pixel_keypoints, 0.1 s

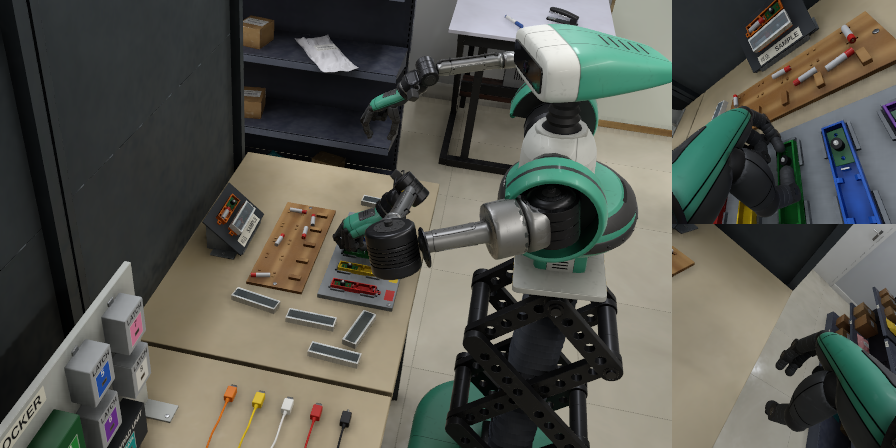R 122 -248 2087, -5 82 57, -97 -18 16, 40, tips 15 20 125, 24 75 126, 7 75 125, -10 41 66, -21 39 60. L 43 66 1805, -11 82 56, 99 8 9, 10, tips 18 -28 106, 18 -62 107, 7 -45 65, -10 -42 57, -22 -41 52. Base. Camera 1946, 6 -82 -57

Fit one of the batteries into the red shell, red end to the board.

R547305500553367500532362500t500500500i500500500m500499501r500500500l500500500 L523474499525539499510536498t500500500i500500500m500500500r500500500l500500500 B500500500
